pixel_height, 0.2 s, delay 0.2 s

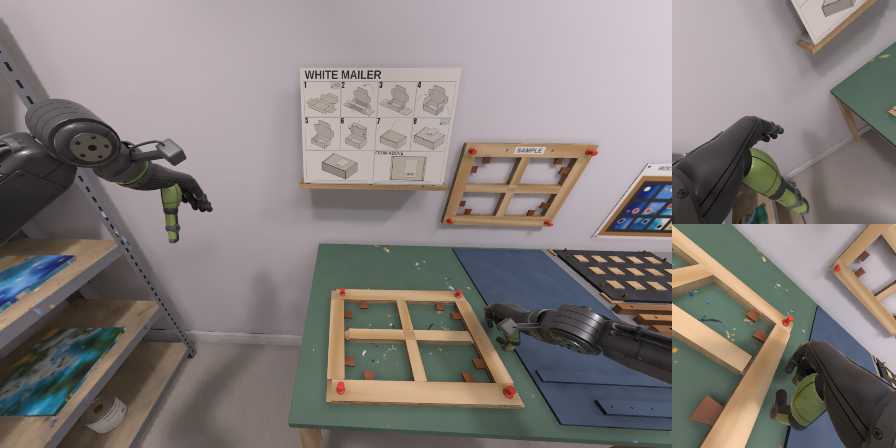R 418 568 339, 0 100 0, 2 0 100, 14, tips 17 26 106, 17 68 108, 6 43 75, -10 40 66, -21 39 60. L -308 252 405, 0 100 1, -5 1 -100, 96, tips 15 12 123, 21 -106 124, 4 -106 125, -13 -107 122, -28 -104 102. Base. Camera 589, 0 54 84, 100 0 0

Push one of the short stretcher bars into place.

R491338006500500500501t500499500i500500500m500500500r500500500l500500500 L191219337 B500500500
